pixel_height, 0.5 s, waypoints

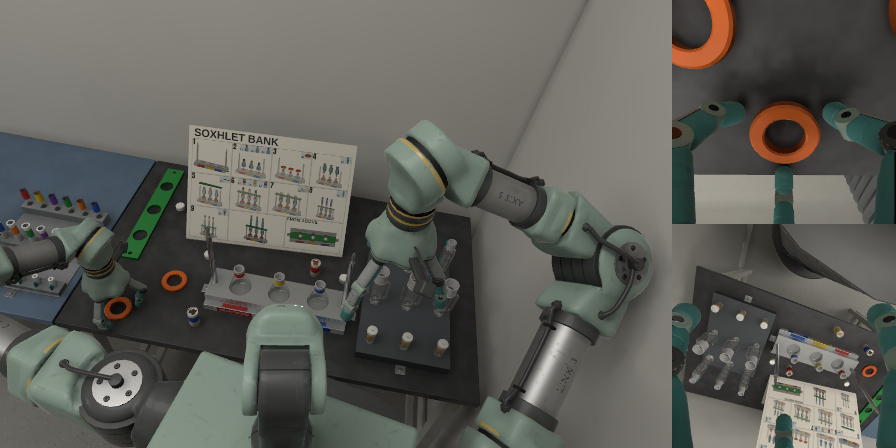R 136 577 409, 0 100 0, -95 0 31, 142, tips 0 -82 147, 71 41 147, -71 41 147. L -409 993 593, 0 100 0, 93 0 36, 74, tips 0 45 147, 39 -23 147, -39 -23 147. Base. Camera 1008, 8 74 67, 99 -10 0

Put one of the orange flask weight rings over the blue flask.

R386282431500500500500 L116306014500500500469t500488499i488507498m512507498
